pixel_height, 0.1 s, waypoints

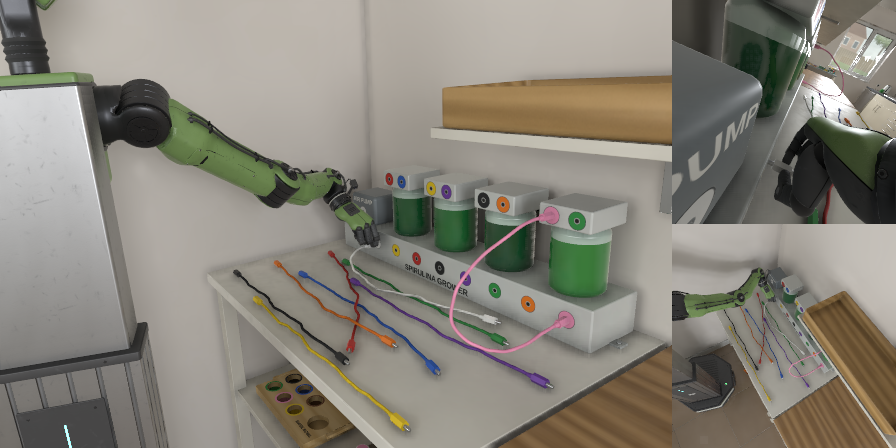R 68 465 1340, 24 97 4, 50 -9 -86, 2, tips 16 34 107, 19 57 109, 7 44 63, -10 43 56. Base. Camera 508, -2 28 96, 100 6 0

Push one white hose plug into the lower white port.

R372244045503500502499t504524484i506475478m500500500r500499500 B500500500
